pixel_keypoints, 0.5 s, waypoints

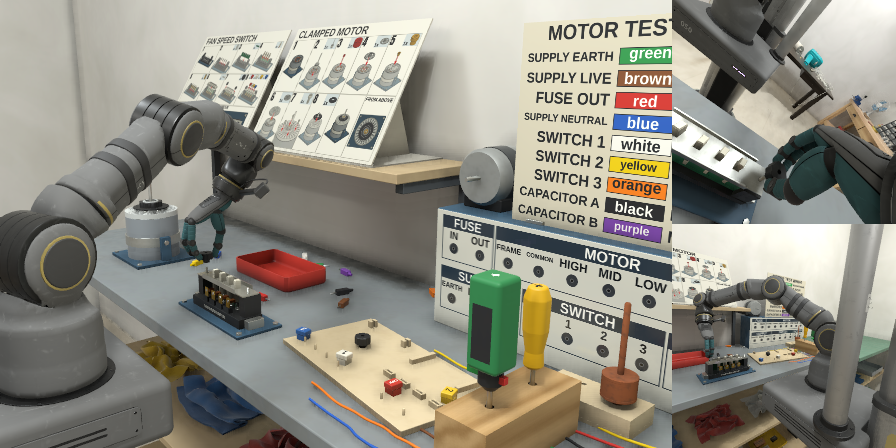R -249 55 1233, 1 97 24, -91 10 -40, 18, tips 14 23 105, 20 53 105, 5 54 105. Base. Camera 442, 0 -97 -23

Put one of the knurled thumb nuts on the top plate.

R366455502375547499363548503t503520494i498489496m500491496 B500500500
